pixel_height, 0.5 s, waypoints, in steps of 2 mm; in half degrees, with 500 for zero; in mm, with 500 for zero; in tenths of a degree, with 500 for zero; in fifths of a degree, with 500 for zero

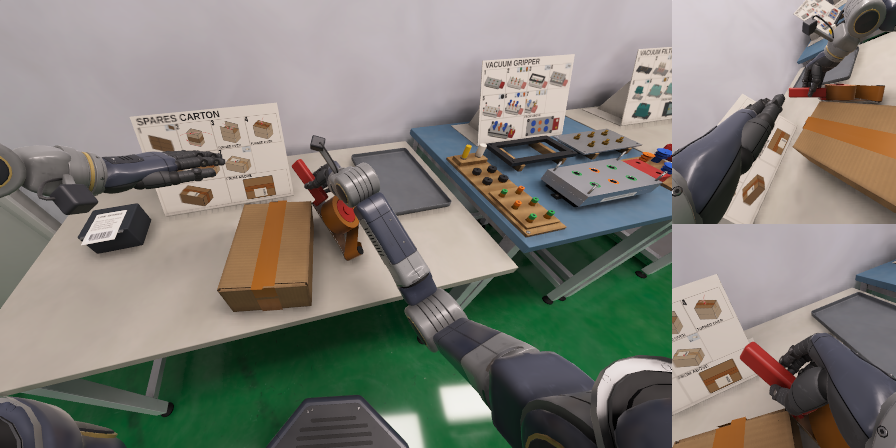R -66 407 532, -69 65 30, 40 1 91, 16, tips 18 32 124, 23 64 127, 4 61 125, -13 57 120, -27 57 109. L -281 308 343, 14 97 22, -51 26 -82, 29, tips 56 -104 74, 27 -143 97, 4 -153 102, -18 -145 97, -40 -123 85. Base. Head -3 47. Camera 1320, 0 73 68, 100 0 0

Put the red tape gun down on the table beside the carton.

R319188423481532467485t496527489i498477491m500495498r500498499 L188201506500500500499t500500500i500500500m500500500r500500500 B500500500
